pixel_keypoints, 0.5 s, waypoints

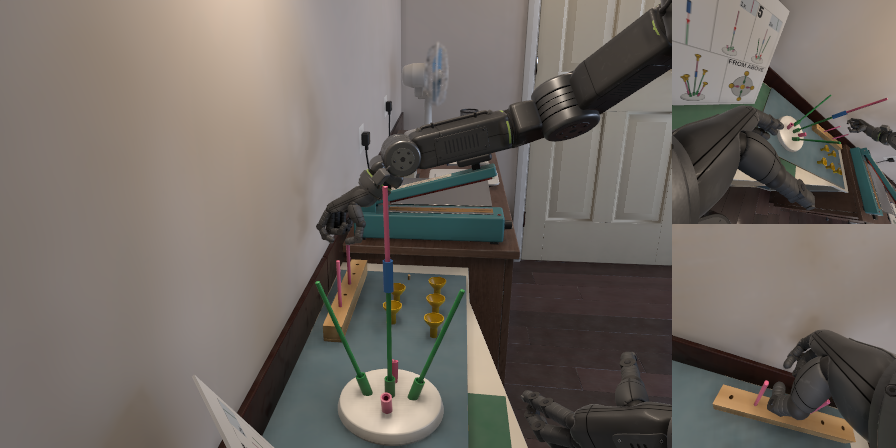R 7 39 1038, -9 99 4, -92 -10 39, 12, tips 14 22 91, 15 57 92, 5 37 62, -9 34 56, -18 33 50. L 234 152 532, 8 -21 97, 87 -46 -17, 81, tips 13 10 103, 18 -89 104, 3 -90 105, -11 -90 102, -24 -88 86. Base. Camera 533, -5 -93 -36

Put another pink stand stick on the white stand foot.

R507471503509567503491563506i500500500m500500499r500500500l500500500 L796849500791702500692766500 B500500500
